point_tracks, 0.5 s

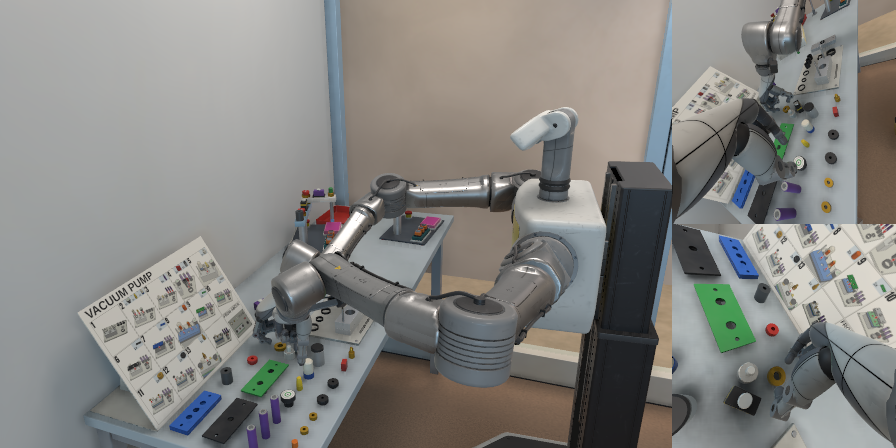R -146 302 1390, 22 90 38, -96 26 -4, 24, tips 15 22 122, 17 79 123, 7 47 81, -11 43 71. L -77 268 1118, 5 93 36, 31 33 -89, 18, tips 15 -27 134, 17 -75 135, 7 -47 80, -11 -44 71. Base. Camera 1583, -5 -93 -36
0: (266.5, 299.9, 1.344)
1: (287.3, 336.3, 1.391)
2: (270.9, 340.9, 1.389)
3: (0.015, 0.022, 0.122)
4: (0.017, 0.079, 0.123)
5: (0.007, 0.047, 0.081)
6: (-0.011, 0.043, 0.071)
10: (293.8, 300.4, 1.074)
11: (300.5, 355.6, 1.101)
12: (296.1, 345.8, 1.135)
13: (0.015, -0.027, 0.134)
14: (0.017, -0.075, 0.135)
15: (0.007, -0.047, 0.080)
16: (-0.011, -0.044, 0.071)
base: (0.000, 0.000, 0.000)

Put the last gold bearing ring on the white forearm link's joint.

0: (267.6, 306.5, 1.352)
1: (288.3, 342.5, 1.399)
2: (271.8, 347.0, 1.397)
5: (0.007, 0.047, 0.080)
10: (293.7, 300.5, 1.075)
11: (300.4, 355.8, 1.101)
12: (295.9, 345.9, 1.135)
14: (0.017, -0.075, 0.136)
